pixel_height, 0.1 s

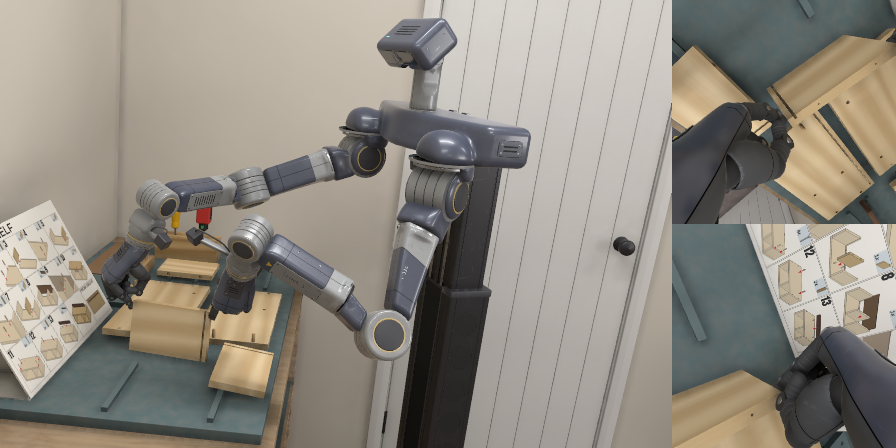R -382 554 1296, 19 94 29, -84 31 -45, 0, tips 21 44 80, 17 48 125, 6 44 75, -10 40 66, -22 39 60. L -176 502 1286, -8 33 94, 21 -92 34, 0, tips 33 -78 95, 28 -107 122, 5 -40 64, -10 -38 59, -22 -37 54. Base. Camera 678, 3 25 97, 99 -10 0

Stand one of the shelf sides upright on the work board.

R132304123500499499500t500500501i502491496m500500500r500500500l500499501 L226290177500500503500t500500500i511495497m500500500r500500500l500500501 B500500500
